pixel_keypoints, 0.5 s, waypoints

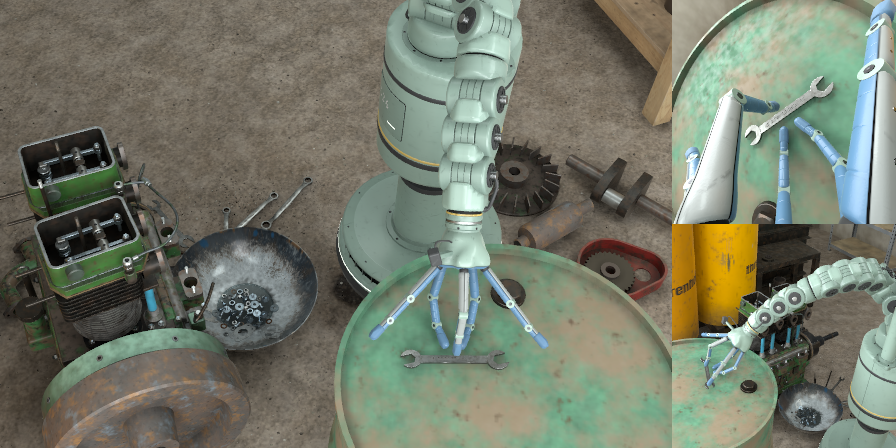R 198 201 1543, -4 99 17, 0 -17 99, 33, tips 0 -21 191, 138 -45 166, 14 19 192, -13 19 192, -136 -44 168. Camera 2221, 3 -62 -79

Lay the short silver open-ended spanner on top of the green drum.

R624537495620649497617637494t500501500i499500501m499499499r500499499l497499497
